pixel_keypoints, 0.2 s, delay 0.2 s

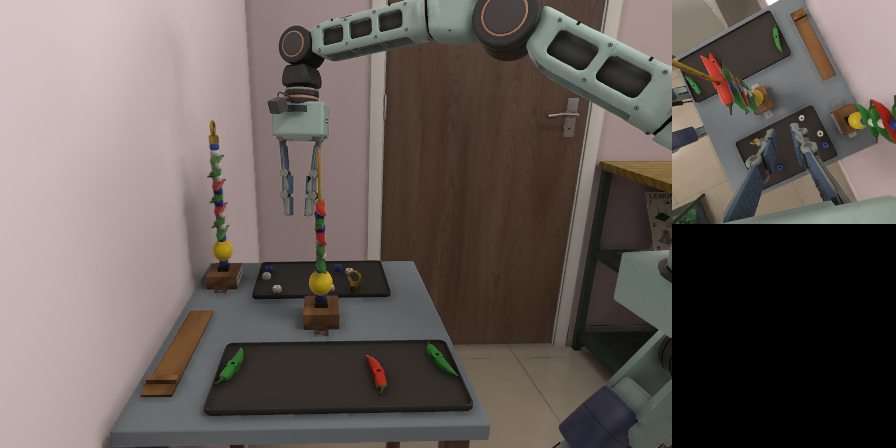R -68 -37 867, -3 100 7, -99 -4 17, 25. Camera 1170, 0 -95 -30

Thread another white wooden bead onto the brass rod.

R453447551456541530436537536
